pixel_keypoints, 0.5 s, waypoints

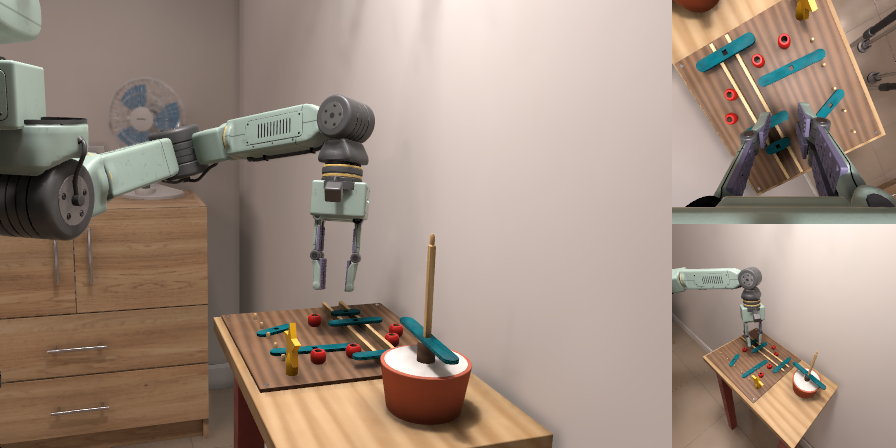R -2 84 1021, -7 100 -5, -99 -6 15, 34. Base. Camera 353, 3 -98 -18

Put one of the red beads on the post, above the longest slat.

R489478555498590547467585552 B500500500
